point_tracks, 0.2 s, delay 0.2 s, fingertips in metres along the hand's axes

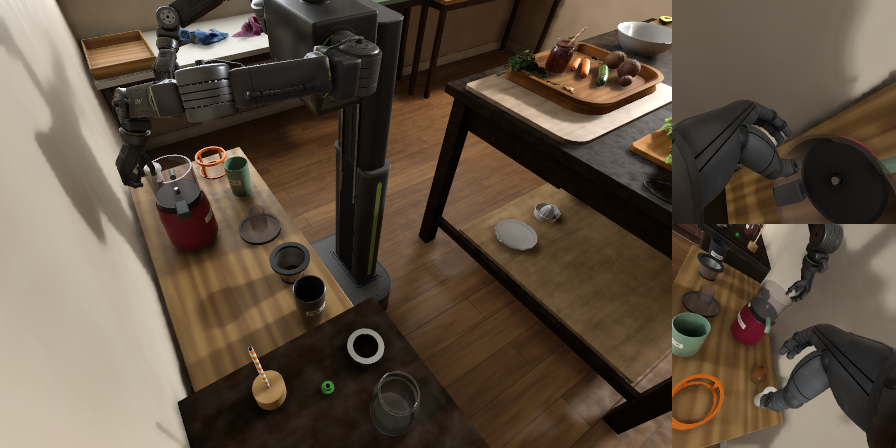R -518 -433 1167, -1 76 65, -6 65 -76, 58, tips 13 3 105, 20 72 106, 5 75 105, -8 34 56, -18 33 50. L -501 -123 951, 21 54 81, 73 -64 24, 30, tips 12 -18 104, 20 -61 105, 5 -60 105, -8 -34 56, -18 -33 50. Base. Camera 887, 0 -68 -73
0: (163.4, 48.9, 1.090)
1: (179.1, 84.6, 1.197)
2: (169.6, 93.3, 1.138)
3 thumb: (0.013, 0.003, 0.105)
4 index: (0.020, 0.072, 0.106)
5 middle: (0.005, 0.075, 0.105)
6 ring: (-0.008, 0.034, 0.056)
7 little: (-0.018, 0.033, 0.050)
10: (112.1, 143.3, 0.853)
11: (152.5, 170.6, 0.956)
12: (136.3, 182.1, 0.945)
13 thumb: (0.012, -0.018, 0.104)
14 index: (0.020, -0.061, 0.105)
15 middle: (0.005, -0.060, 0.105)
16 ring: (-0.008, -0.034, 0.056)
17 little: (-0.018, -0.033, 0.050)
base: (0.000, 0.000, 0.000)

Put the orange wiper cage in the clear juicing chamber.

0: (179.2, 88.2, 1.137)
1: (191.8, 119.1, 1.239)
2: (187.6, 126.3, 1.206)
3 thumb: (0.013, 0.021, 0.105)
4 index: (0.020, 0.060, 0.106)
5 middle: (0.005, 0.059, 0.105)
6 ring: (-0.009, 0.034, 0.056)
7 little: (-0.017, 0.033, 0.050)
10: (125.5, 135.7, 0.779)
11: (166.4, 170.3, 0.877)
12: (147.0, 179.9, 0.868)
13 thumb: (0.013, -0.018, 0.104)
14 index: (0.020, -0.060, 0.105)
